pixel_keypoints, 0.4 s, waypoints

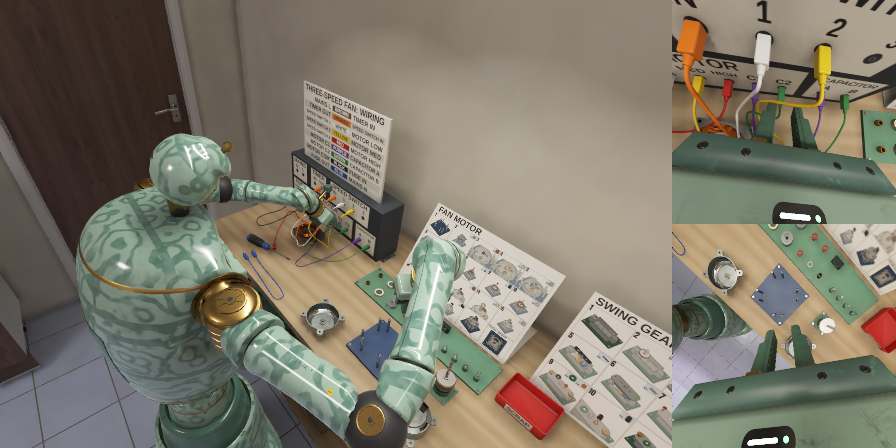R 170 188 834, -7 58 81, 99 -3 10, 22. L 0 0 1383, 54 40 74, 53 52 -67, 22. Base. Camera 932, 4 -80 -60

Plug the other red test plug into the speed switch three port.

R588586500565623500583622500 L462459486484496462484486467 B500500500
